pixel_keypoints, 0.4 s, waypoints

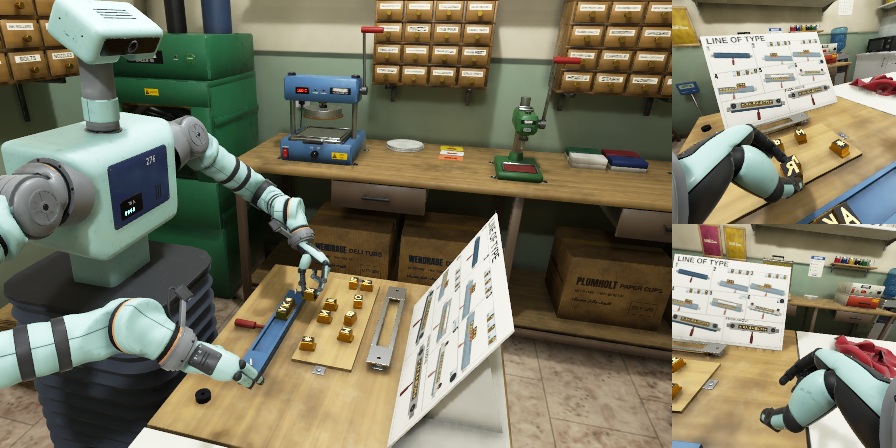R -145 246 754, 33 52 79, 84 22 -49, 22, tips 13 15 105, 13 64 105, 5 37 62. L -57 151 1052, -19 95 -23, -96 -13 26, 10, tips 13 -24 105, 13 -55 106, 6 -38 53. Base. Camera 631, 1 -92 -40

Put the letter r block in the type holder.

R371691500402717498420730501t500500500i500500500m500500499 L456535466441613462449615465t502482494i503518494m500500500 B500500500
